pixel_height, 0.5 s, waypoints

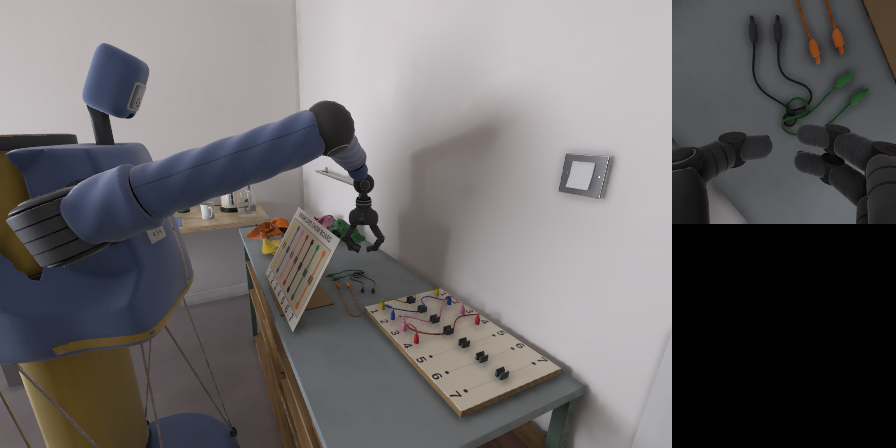R 102 462 1151, 1 100 0, -97 1 23, 22, tips 0 -23 159, 15 21 160, -15 22 160. Base. Camera 566, 0 29 96, 100 1 0

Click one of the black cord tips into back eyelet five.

R371258106500493501499t500500500i500500499m500500500 B500500500
